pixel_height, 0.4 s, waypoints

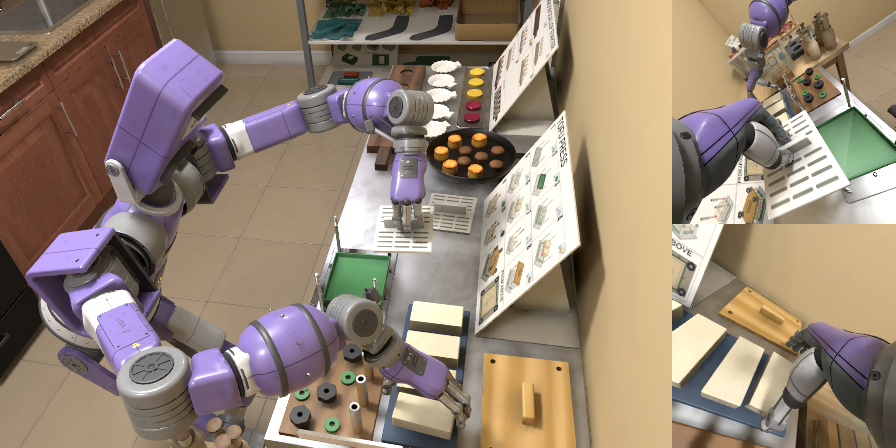R 61 869 545, 0 100 0, 94 1 -34, 96, tips 15 -18 120, 21 111 121, 4 112 122, -12 112 119. L 58 764 881, 1 100 0, 14 -1 99, 3, tips 15 -37 124, 23 -54 126, 6 -55 125, -10 -43 56. Base. Camera 936, -7 65 76, 99 10 0

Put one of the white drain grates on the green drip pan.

R424398067500499500500t500500500i500500500m500501499r500500500 L358231162500496501497t502482493i498510496m500508496r500500500 B500500500
